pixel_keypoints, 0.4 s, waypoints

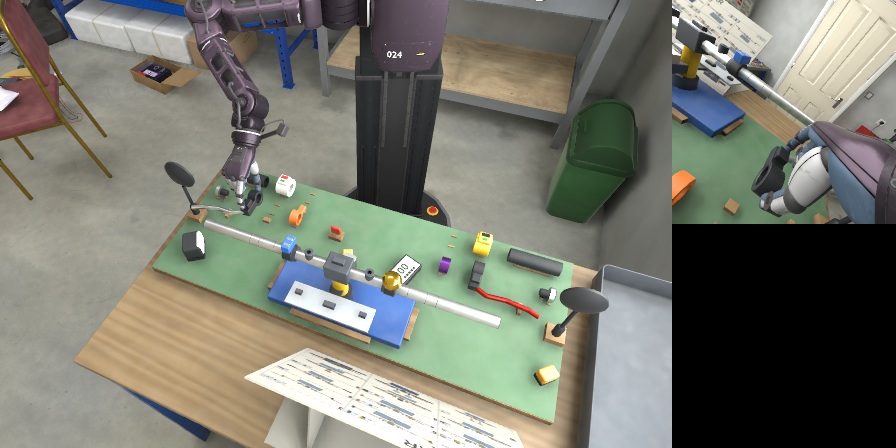R -198 -64 1004, 9 78 62, -39 61 -70, 37, tips 13 6 104, 13 74 105, 5 37 54, -8 33 49, -18 34 45. Base. Camera 1725, -5 -59 -80

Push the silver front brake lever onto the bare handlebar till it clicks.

R361373427382439428371455436t501521498i501478498m500501498r500501498l500501498 B500500500
